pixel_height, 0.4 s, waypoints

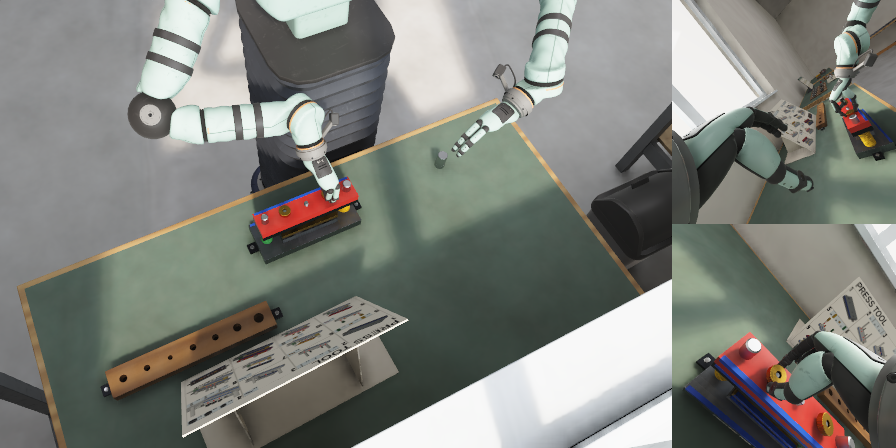R 27 1103 627, 0 100 1, 47 1 -88, 12, tips 12 21 104, 14 55 105, 6 38 53. L 314 975 680, -47 85 -23, 55 49 68, 69, tips 13 2 105, 20 -80 105, 5 -81 105. Base. Camera 1229, 4 89 45, 100 -4 0

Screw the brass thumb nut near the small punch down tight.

R326193126499543501488t506515496i501487496m500500500 L465144254500500500501t500501500i500499500m500500500 B500500500
